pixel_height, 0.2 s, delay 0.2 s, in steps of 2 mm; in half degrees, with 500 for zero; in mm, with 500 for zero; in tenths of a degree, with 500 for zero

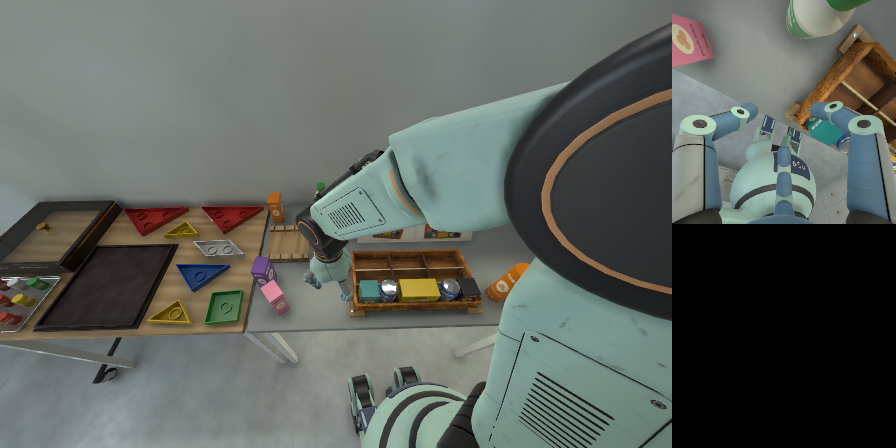R -4 553 246, 7 100 -2, 99 -7 9, 68, tips 0 -41 146, 37 21 146, -36 21 146. Base. Camera 1490, 0 78 63, 100 0 0

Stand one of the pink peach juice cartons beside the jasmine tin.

R297282476500494505499t500499500i500500500m500500500 B500500500
